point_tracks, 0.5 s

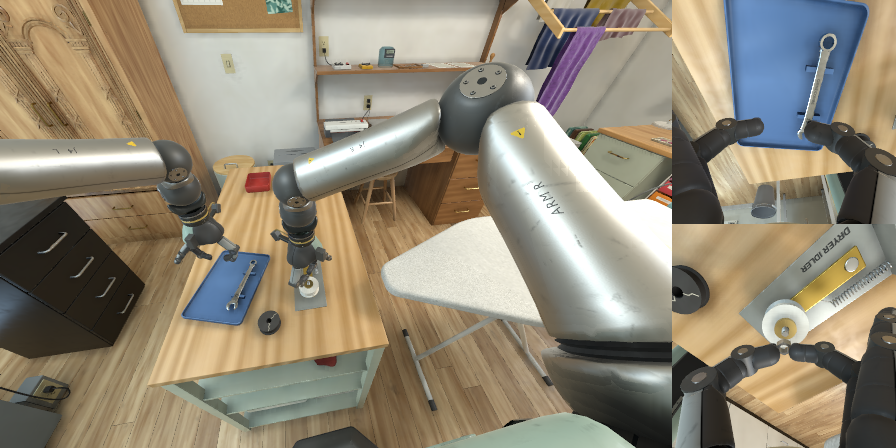R -78 142 622, -1 74 67, 44 -60 67, 7, tips 0 -13 129, 23 88 141, 0 12 130, -23 86 142. L -325 99 638, 2 75 66, 100 5 -8, 35, tips 0 27 129, 23 -103 129, 0 -25 131, -23 -102 129. Base. Head -11 42. Camera 606, 0 -75 -67
0: (302.1, 245.4, 0.542)
1: (303.5, 279.3, 0.613)
2: (308.7, 271.8, 0.631)
3: (0.000, -0.013, 0.129)
4: (0.023, 0.088, 0.141)
5: (0.000, 0.012, 0.130)
6: (-0.023, 0.086, 0.142)
10: (200.5, 226.4, 0.559)
11: (227.3, 259.1, 0.636)
12: (208.6, 257.8, 0.640)
13: (0.000, 0.027, 0.129)
14: (0.023, -0.103, 0.129)
15: (0.000, -0.025, 0.131)
16: (-0.023, -0.102, 0.129)
base: (0.000, 0.000, 0.000)
head: (-0.198, 0.725)

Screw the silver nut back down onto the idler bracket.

0: (302.6, 245.1, 0.542)
1: (304.6, 278.0, 0.616)
2: (308.5, 272.4, 0.629)
3: (0.000, -0.010, 0.127)
4: (0.023, 0.090, 0.138)
5: (0.000, 0.008, 0.128)
6: (-0.023, 0.091, 0.138)
10: (200.6, 226.4, 0.559)
11: (232.6, 259.4, 0.634)
12: (203.5, 257.5, 0.641)
13: (0.000, 0.047, 0.144)
14: (0.023, -0.090, 0.138)
15: (0.000, -0.045, 0.145)
16: (-0.023, -0.089, 0.138)
